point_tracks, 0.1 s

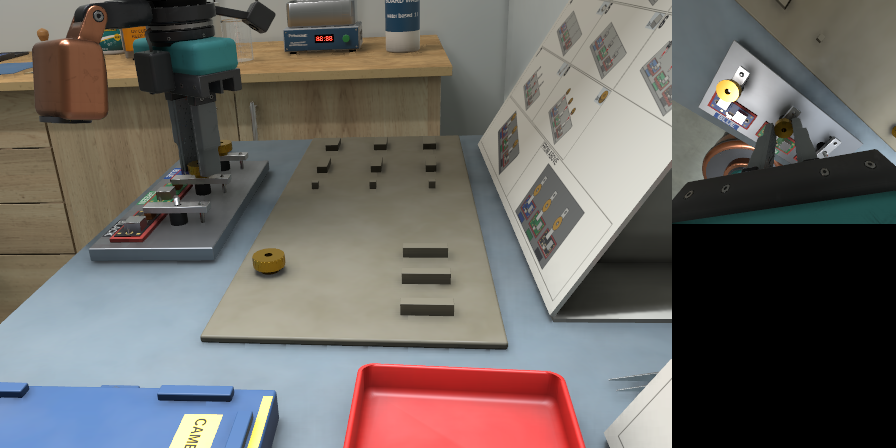R -140 -65 644, 6 92 39, 72 23 -66, 24. Camera 230, -5 -92 -38
0: (180.7, 38.3, 0.598)
1: (186.6, 156.1, 0.659)
2: (211.1, 163.1, 0.630)

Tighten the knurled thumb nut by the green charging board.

0: (180.8, 37.4, 0.598)
1: (194.7, 154.0, 0.661)
2: (201.9, 163.4, 0.628)
